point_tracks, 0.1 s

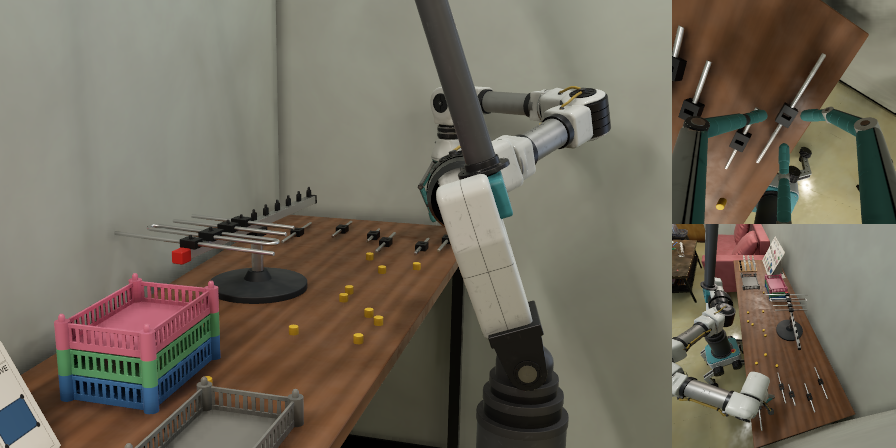R 278 -14 2251, 0 97 24, 95 7 -31, 51, tips 0 -32 200, 27 16 199, -27 16 199. Base. Camera 597, 0 -97 -24
0: (447.4, 170.2, 2.223)
1: (432.2, 216.5, 2.263)
2: (460.1, 218.6, 2.240)
3: (0.000, -0.032, 0.200)
4: (0.027, 0.016, 0.199)
5: (-0.027, 0.016, 0.199)
base: (0.000, 0.000, 0.000)

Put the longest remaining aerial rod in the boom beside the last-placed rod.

0: (447.8, 172.4, 2.224)
1: (432.6, 218.6, 2.264)
2: (460.7, 220.7, 2.242)
3: (0.000, -0.033, 0.199)
4: (0.028, 0.016, 0.199)
